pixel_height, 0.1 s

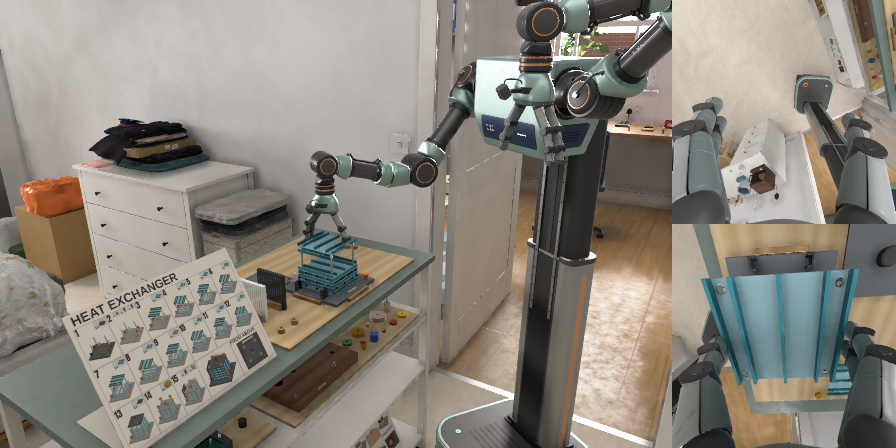R -45 588 1519, 0 100 0, -81 0 58, 126, tips 0 -74 146, 12 70 146, -12 70 147. L 370 224 1034, 0 100 0, -35 0 94, 126, tips 0 75 145, 12 -74 147, -12 -74 147. Base. Camera 759, -1 33 94, 100 3 0

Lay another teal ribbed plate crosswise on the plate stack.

R326240166500500500486t500517505i500485503m500488504 L527149535500500500500 B500500500
